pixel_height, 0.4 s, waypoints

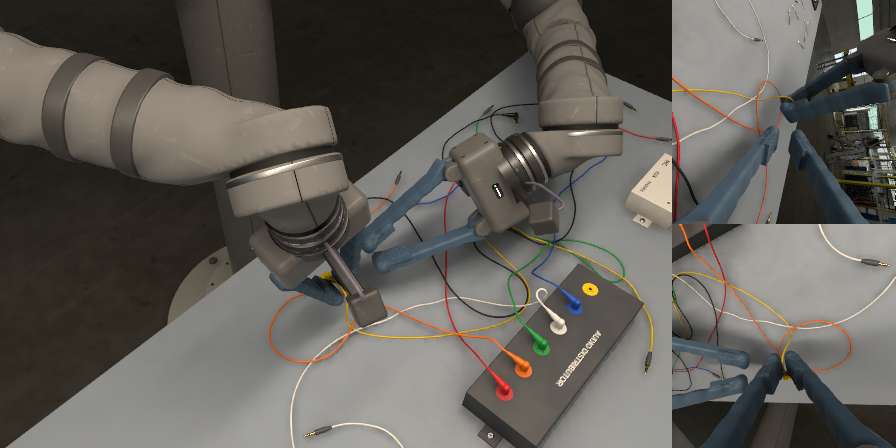R 0 534 386, 15 95 27, -74 29 -60, 4. L 46 529 429, -85 42 -32, -51 -81 29, 14. Camera 594, 0 75 66, 100 0 0

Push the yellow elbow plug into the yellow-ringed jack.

R352283062517515498496 L377249064495503498500
